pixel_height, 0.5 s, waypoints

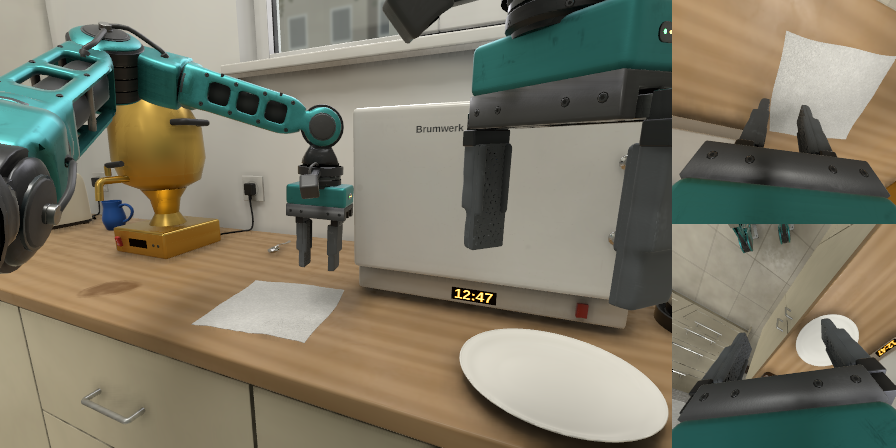R 126 65 209, 0 100 0, -33 0 94, 94. L -31 183 560, -5 100 2, -95 -5 31, 39. Camera 280, 0 22 98, 100 2 0

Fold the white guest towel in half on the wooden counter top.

R545249215 L325307010500500500483
